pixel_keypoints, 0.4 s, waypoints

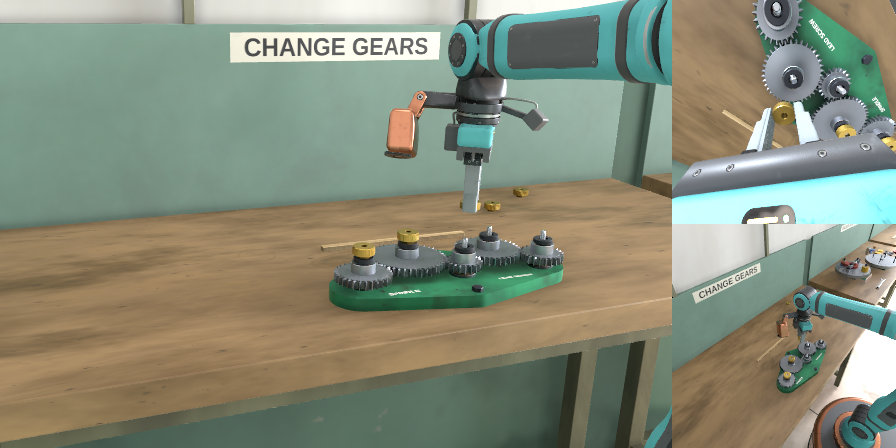R 204 -35 1133, -3 95 31, -24 29 -93, 29. Base. Camera 408, 2 -95 -30

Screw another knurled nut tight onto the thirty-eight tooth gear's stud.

R660360478653477467653483489 B500500500
